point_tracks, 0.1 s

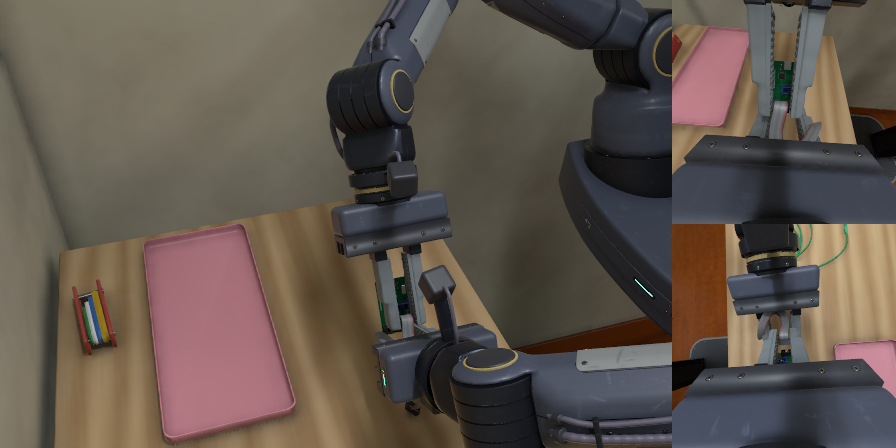R 71 93 706, 16 98 11, -96 18 -20, 16. L 72 126 749, -25 -7 97, 96 -17 23, 34. Camera 675, 0 -76 -65
0: (385.7, 199.0, 0.694)
1: (420.4, 309.6, 0.710)
2: (387.2, 317.0, 0.703)
10: (445.3, 367.6, 0.633)
11: (423.8, 332.8, 0.755)
12: (377.8, 343.0, 0.743)

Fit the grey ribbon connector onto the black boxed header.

0: (382.9, 201.0, 0.704)
1: (411.8, 312.9, 0.712)
2: (393.7, 316.9, 0.708)
10: (445.3, 367.6, 0.633)
11: (409.7, 335.9, 0.751)
12: (392.2, 339.7, 0.747)
